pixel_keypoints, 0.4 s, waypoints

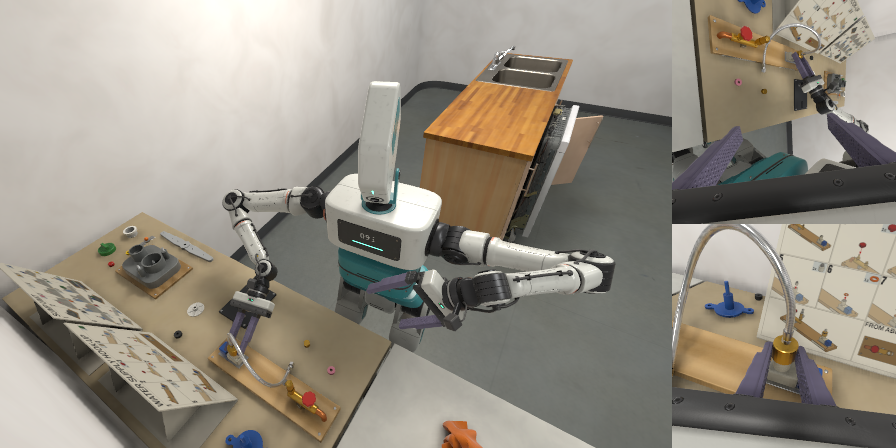R -309 383 1046, -30 89 -35, -93 -20 30, 34. L 131 205 851, -69 30 66, -62 -71 -32, 128. Base. Camera 1033, -5 -75 -65

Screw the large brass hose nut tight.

R421633491401687503397682497 L593610500 B500500500
